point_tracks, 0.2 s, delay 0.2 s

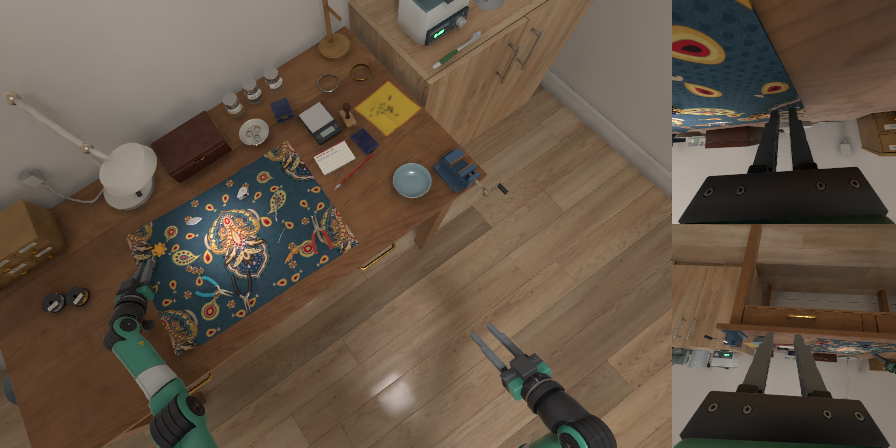R 323 239 778, -31 -43 85, -87 49 -7, 29. L -531 116 1001, -21 -54 81, -94 35 -2, 13. Base. Camera 1697, -10 -31 -95
0: (525.9, 377.0, 0.676)
1: (493.1, 327.3, 0.780)
2: (474.2, 339.0, 0.776)
10: (134.5, 294.8, 0.903)
11: (139.4, 266.6, 1.001)
12: (150.5, 262.5, 1.001)
base: (0.000, 0.000, 0.000)

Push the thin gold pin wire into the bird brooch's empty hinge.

0: (525.9, 376.9, 0.676)
1: (501.0, 322.5, 0.781)
2: (466.2, 343.9, 0.775)
10: (127.7, 301.5, 0.865)
11: (129.5, 273.3, 0.963)
12: (149.2, 266.1, 0.964)
